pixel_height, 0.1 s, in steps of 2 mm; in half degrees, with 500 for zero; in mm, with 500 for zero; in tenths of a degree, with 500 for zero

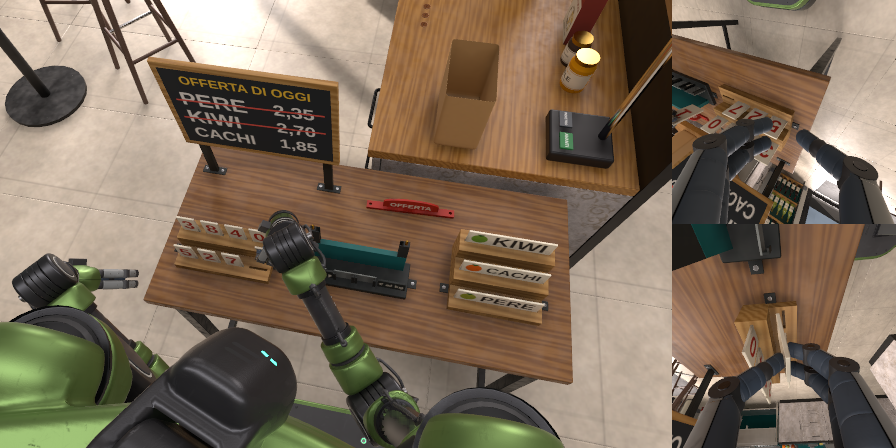R -178 979 446, -40 91 9, -18 1 -98, 0, tips 0 -6 144, 12 9 146, -12 10 146. L -492 984 379, 43 84 33, -90 40 17, 25, tips 0 22 145, 12 -21 146, -12 -21 146. Base. Camera 1991, -2 89 46, 100 2 0

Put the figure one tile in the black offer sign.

R295248509492498501500t500529480i500474486m500474486 L125277503500500500501t500500500i500500500m500500500 B500500500
